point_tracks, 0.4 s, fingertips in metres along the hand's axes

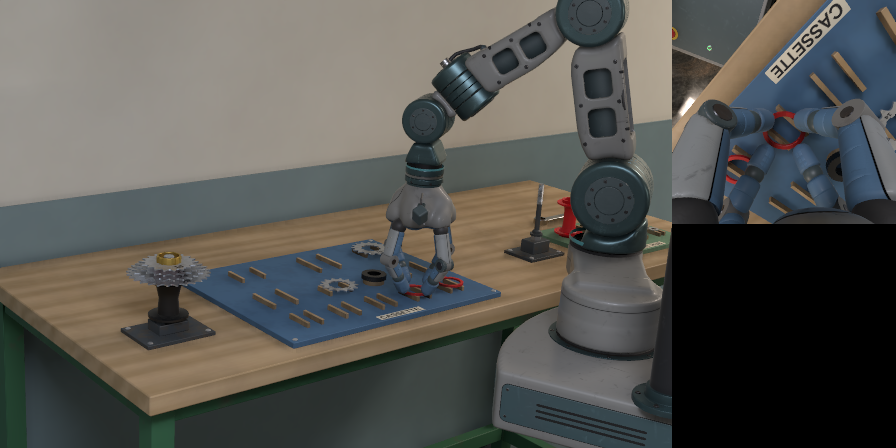R 127 88 1779, -5 96 28, -62 -25 74, 33, tips 0 -26 157, 27 0 157, 0 26 157, -27 0 157. Base. Camera 605, 5 -96 -28
0: (420.8, 206.1, 1.745)
1: (426.6, 283.7, 1.759)
2: (403.9, 273.9, 1.799)
3 thumb: (0.000, -0.026, 0.157)
4 index: (0.027, 0.000, 0.157)
5 middle: (0.000, 0.026, 0.157)
6 ring: (-0.027, 0.000, 0.157)
base: (0.000, 0.000, 0.000)

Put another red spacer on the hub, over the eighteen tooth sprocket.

0: (420.9, 205.8, 1.745)
1: (423.9, 282.2, 1.764)
2: (406.4, 274.7, 1.794)
3 thumb: (0.000, -0.019, 0.158)
4 index: (0.021, 0.000, 0.157)
5 middle: (0.000, 0.020, 0.157)
6 ring: (-0.021, 0.000, 0.157)
